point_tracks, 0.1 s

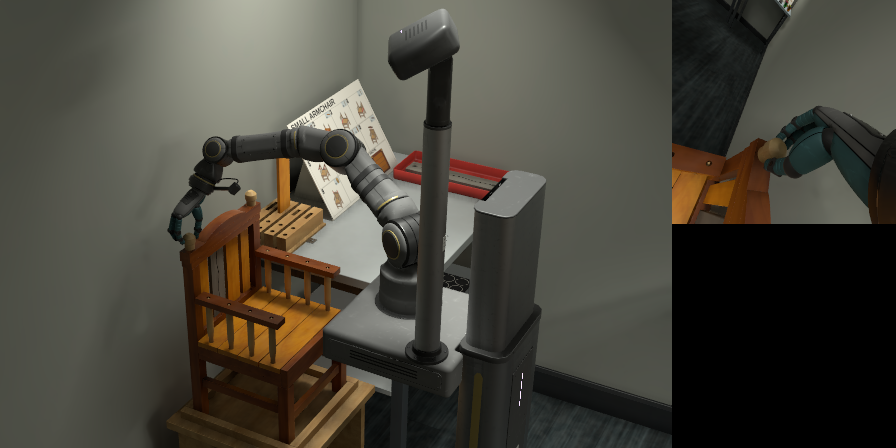R -351 31 2593, 0 88 47, -79 29 -54, 25, tips 13 18 105, 18 58 105, 3 55 105. Base. Camera 1782, 0 -88 -47
0: (183.8, 190.7, 2.536)
1: (195.3, 233.3, 2.605)
2: (178.7, 238.9, 2.581)
3: (0.013, 0.018, 0.105)
4: (0.018, 0.058, 0.105)
5: (0.003, 0.055, 0.105)
base: (0.000, 0.000, 0.000)

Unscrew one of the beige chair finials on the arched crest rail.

0: (184.5, 191.0, 2.537)
1: (198.2, 236.0, 2.595)
2: (177.9, 237.0, 2.591)
4: (0.018, 0.060, 0.105)
5: (0.003, 0.058, 0.105)
